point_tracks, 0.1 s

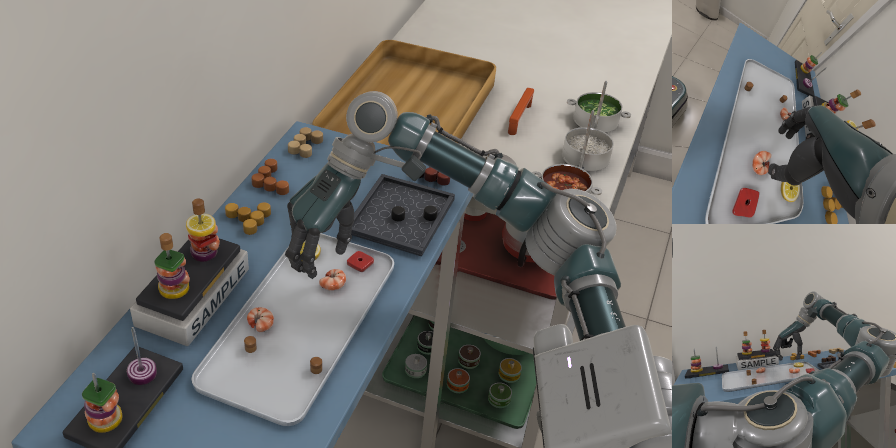R -17 49 1309, -1 76 65, -73 44 -53, 50, tips 15 14 125, 24 79 125, 6 79 125, -10 40 66, -21 39 60. Base. Camera 957, 0 -76 -65
0: (324.0, 192.8, 1.231)
1: (340.6, 245.2, 1.328)
2: (305.9, 267.0, 1.291)
3: (0.015, 0.014, 0.125)
4: (0.024, 0.079, 0.125)
5: (0.006, 0.079, 0.125)
6: (-0.010, 0.040, 0.066)
7: (-0.021, 0.039, 0.060)
base: (0.000, 0.000, 0.000)

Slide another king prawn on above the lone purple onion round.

0: (332.8, 198.5, 1.250)
1: (348.5, 249.3, 1.347)
2: (315.5, 271.7, 1.309)
